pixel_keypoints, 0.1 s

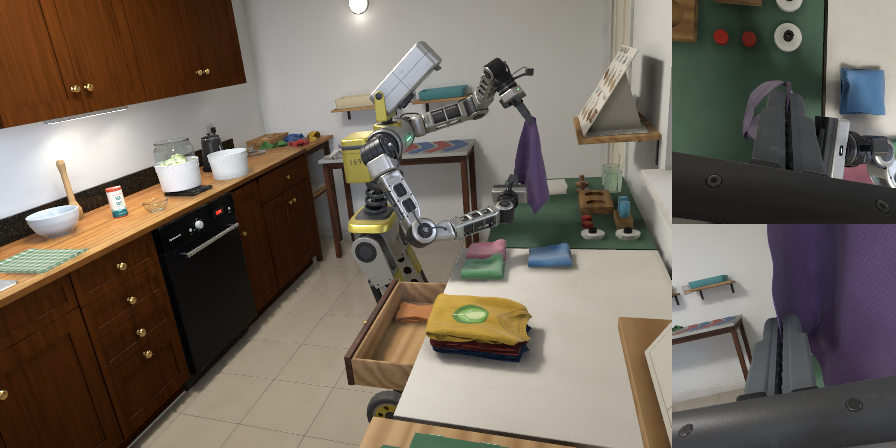R 635 -160 1799, 41 -58 71, 87 2 -49, 2. L 663 -359 1733, 57 82 -2, -52 33 -79, 2. Base. Camera 1501, -14 -94 -31

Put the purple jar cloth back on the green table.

R671458499675432498677431501 L671299501690342503692342499 B500500500
